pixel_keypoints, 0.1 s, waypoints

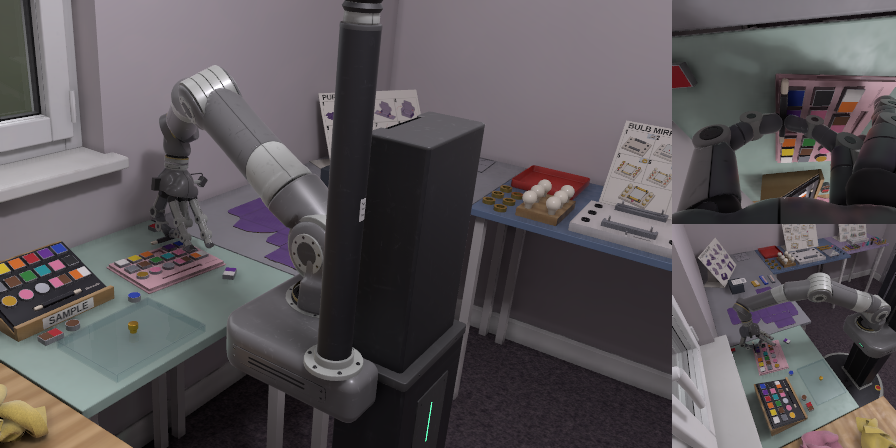R -424 29 1713, -13 97 21, 76 24 -61, 2, tips 0 -15 158, 30 117 163, 0 10 160, -30 117 164. Base. Camera 756, 7 -92 -39

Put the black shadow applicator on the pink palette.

R341451486335519485338521488t500500499i500500500m500498499r500506495 B500500500
